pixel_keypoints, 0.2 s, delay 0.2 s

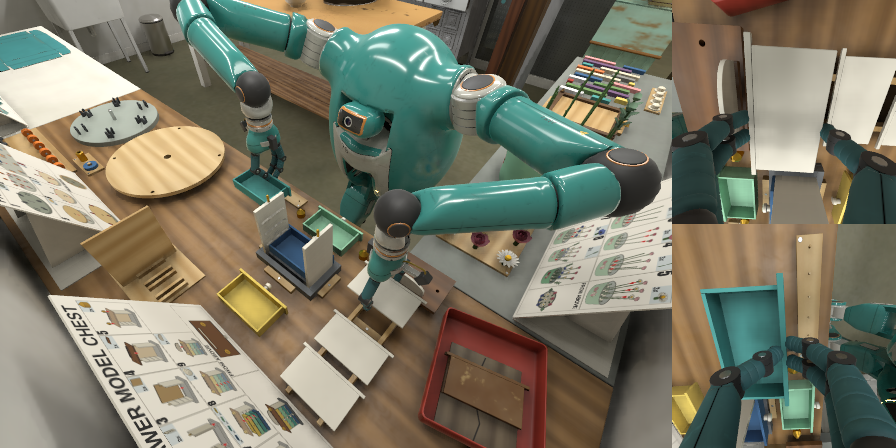R -180 -136 846, -1 65 76, 66 -57 50, 1, tips 0 -9 145, 12 9 147, -12 9 146. L 94 134 647, 1 64 77, -65 59 -49, 74, tips 0 47 145, 12 -44 146, -12 -44 146. Base. Camera 668, 1 -65 -76

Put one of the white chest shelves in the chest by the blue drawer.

R426367500431426502435422498t500514494i500488495m500488494 L554481570535554564555521552t500488499i500509499m500510499 B500500500
